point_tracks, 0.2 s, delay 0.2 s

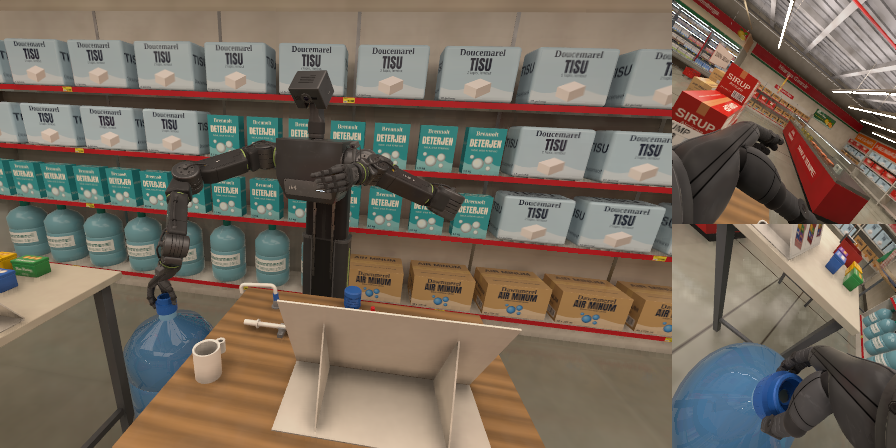R -540 249 987, 20 95 23, -96 14 26, 52, tips 12 8 105, 24 70 105, 7 75 105, -8 36 47, -18 35 43. L -49 -119 777, -97 18 -15, -18 -18 97, 81, tips 13 10 103, 18 -89 104, 3 -89 105, -11 -90 102, -24 -88 86. Base. Camera 574, 5 -95 -30
0: (151.5, 266.8, 0.959)
1: (173.7, 300.8, 0.977)
2: (155.1, 302.5, 0.996)
3: (0.012, 0.008, 0.105)
4: (0.024, 0.070, 0.105)
5: (0.007, 0.075, 0.105)
6: (-0.008, 0.036, 0.047)
7: (-0.018, 0.035, 0.043)
10: (361.6, 167.8, 0.795)
11: (313.1, 174.5, 0.826)
12: (317.8, 175.8, 0.729)
13: (0.013, 0.010, 0.103)
14: (0.018, -0.089, 0.104)
15: (0.003, -0.089, 0.105)
16: (-0.011, -0.090, 0.102)
17: (-0.024, -0.088, 0.086)
base: (0.000, 0.000, 0.000)

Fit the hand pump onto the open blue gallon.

0: (153.0, 265.8, 0.964)
1: (175.7, 299.5, 0.982)
2: (156.8, 301.2, 1.003)
3: (0.012, 0.007, 0.105)
4: (0.024, 0.072, 0.105)
5: (0.007, 0.077, 0.105)
6: (-0.009, 0.036, 0.047)
7: (-0.018, 0.035, 0.042)
10: (362.0, 167.5, 0.797)
11: (313.5, 174.1, 0.828)
12: (318.4, 175.3, 0.730)
